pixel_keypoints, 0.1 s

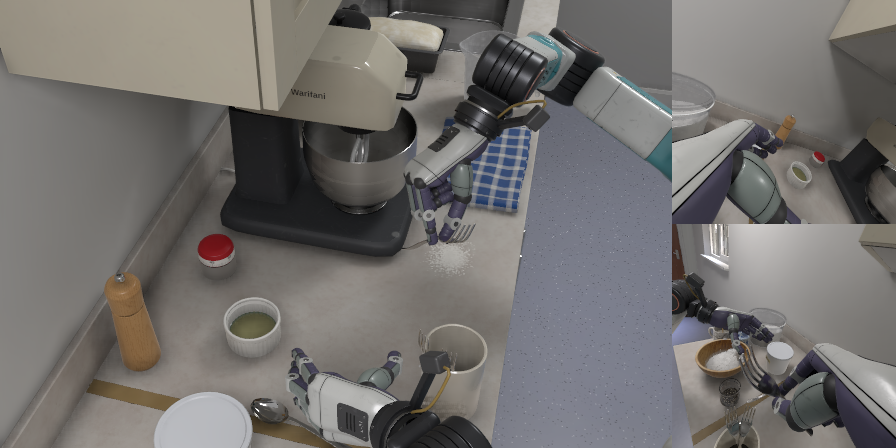R 134 12 1019, 8 95 31, -96 16 -22, 0, tips 15 44 122, 16 60 122, 7 33 72, -8 29 64, -17 31 57. L 10 160 944, 5 -29 96, 100 -1 -6, 93, tips 15 10 122, 21 -103 119, 4 -105 123, -13 -106 119, -28 -102 98. Camera 1003, -2 -74 -67

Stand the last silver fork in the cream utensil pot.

R611387491628529473609533474t501508497i501494499m500499499r499500499l501500501 L503778500
